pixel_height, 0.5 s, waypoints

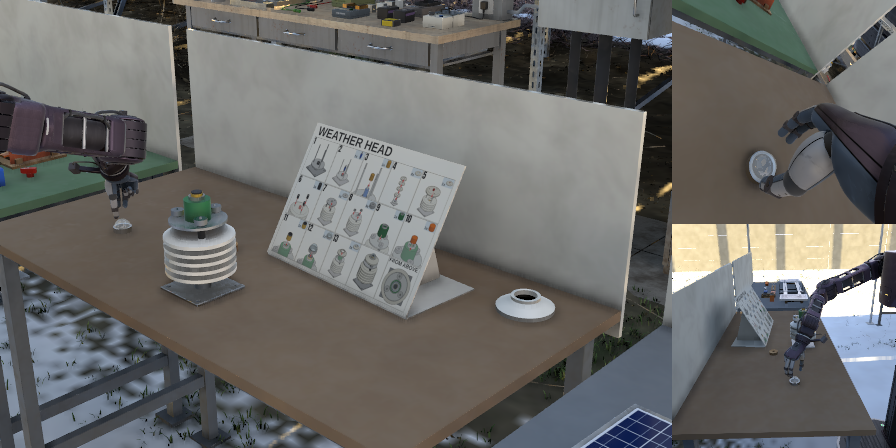R -504 736 1999, 0 100 3, -1 -3 100, 51, tips 12 7 104, 20 72 106, 5 71 106, -8 34 55, -18 33 50. Base. Camera 791, 0 36 93, 100 1 0

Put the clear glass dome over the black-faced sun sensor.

R121224014500500500501t500500500i500500500r500500499l501500499 B500500500
